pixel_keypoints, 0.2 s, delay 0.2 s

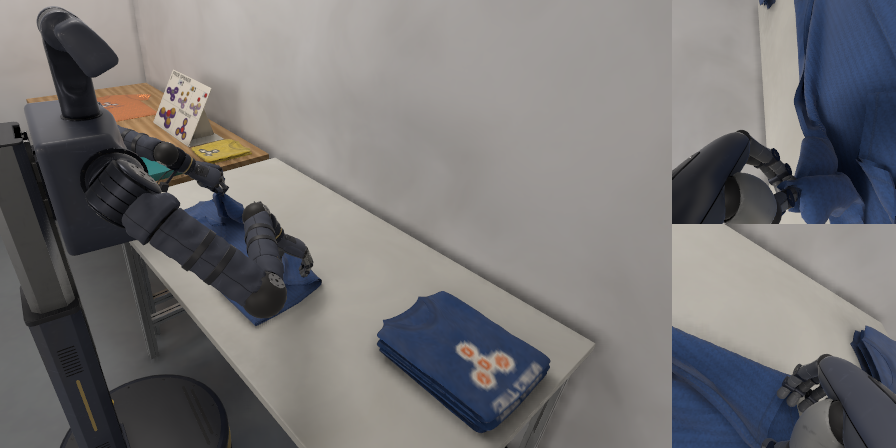R -129 133 1335, -9 86 50, 96 -7 28, 44, tips 15 17 125, 21 76 126, 4 75 126, -12 75 122, -28 77 109. L -401 -112 1567, 15 37 92, -96 -19 23, 0, tips 17 -44 122, 22 -57 125, 8 -53 123, -10 -43 56, -22 -42 51. Base. Camera 876, 5 -85 -52

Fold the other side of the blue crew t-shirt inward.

R457516502446569503465567501t500503500i500498500m500499500r500499500l500500500 L369426500t502474486i498517493m497512494r500501500l501501500 B500500500
